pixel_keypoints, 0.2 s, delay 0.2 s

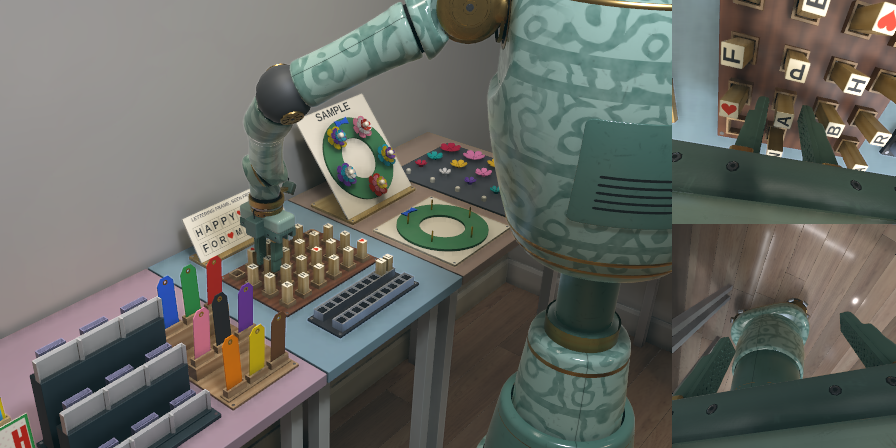R 626 -8 1749, -1 87 49, 99 6 -8, 110. L -136 76 1682, -1 87 49, 75 33 -58, 32. Base. Camera 924, 1 -87 -49

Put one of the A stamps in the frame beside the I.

R804416500 L430477500435557506429552495
